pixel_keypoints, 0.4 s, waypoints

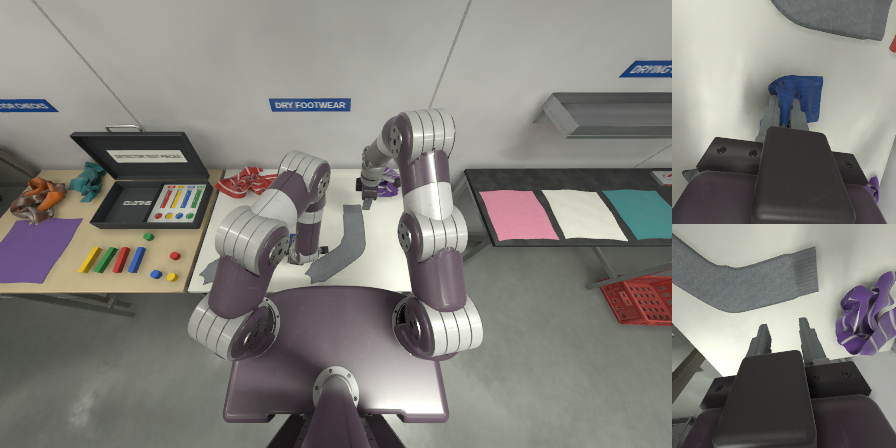R 113 -85 845, 0 49 87, 4 -87 49, 42. L -168 101 868, -36 8 93, 15 -98 15, 16. Base. Head 0 60. Camera 1690, 0 -50 -87

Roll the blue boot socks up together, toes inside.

R533434500529475500529455500 L464524491456531485455540480 B500500500
